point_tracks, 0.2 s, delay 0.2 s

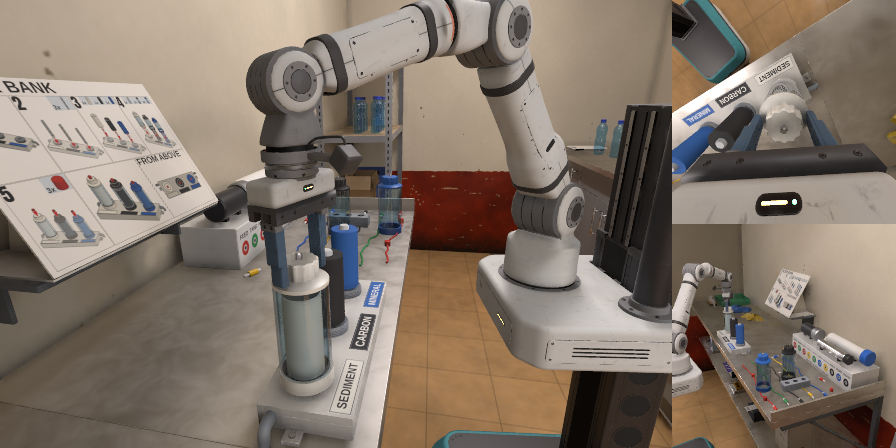R -47 55 500, 5 95 30, -59 27 -76, 63. Base. Camera 413, -3 -95 -30
0: (291.3, 174.0, 0.464)
1: (318.9, 255.0, 0.531)
2: (276.3, 277.6, 0.469)
base: (0.000, 0.000, 0.000)

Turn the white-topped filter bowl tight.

0: (290.6, 173.7, 0.464)
1: (293.5, 254.0, 0.538)
2: (304.6, 278.4, 0.462)
